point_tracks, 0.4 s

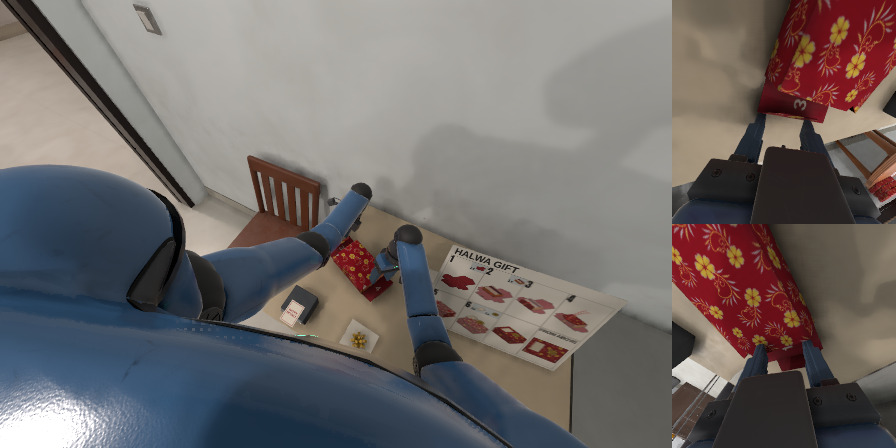R 155 187 848, -23 67 71, 92 -10 39, 50. L 20 53 965, -29 70 65, -57 42 -70, 50. Base. Camera 866, 0 -54 -84
0: (392.8, 256.9, 0.763)
1: (370.6, 278.2, 0.835)
2: (387.6, 274.5, 0.862)
10: (349.8, 214.6, 0.886)
11: (334.9, 240.3, 0.940)
12: (344.7, 232.2, 0.990)
base: (0.000, 0.000, 0.000)

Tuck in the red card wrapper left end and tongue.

0: (392.8, 256.9, 0.764)
1: (370.6, 278.2, 0.835)
2: (387.5, 274.6, 0.862)
10: (350.4, 215.7, 0.869)
11: (336.6, 241.9, 0.927)
12: (345.7, 232.3, 0.975)
